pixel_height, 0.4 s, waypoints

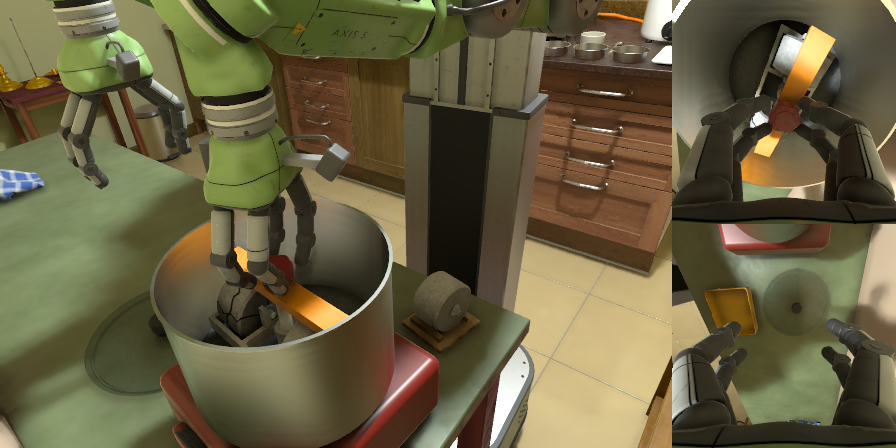R -275 223 538, 0 100 0, -72 0 -70, 94, tips 18 -55 146, 18 55 147, -18 55 147, -18 -54 146. L -90 286 371, 1 100 0, -38 0 -93, 30, tips 18 23 147, 18 -23 147, -18 -23 147, -18 23 146. Base. Camera 535, -5 54 84, 100 10 0

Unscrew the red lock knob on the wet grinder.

R136156312500500500501t500500500i500500500m500500500r500500500 L274265250500600501499t500500500i500500500m500500500r500500500 B500500500
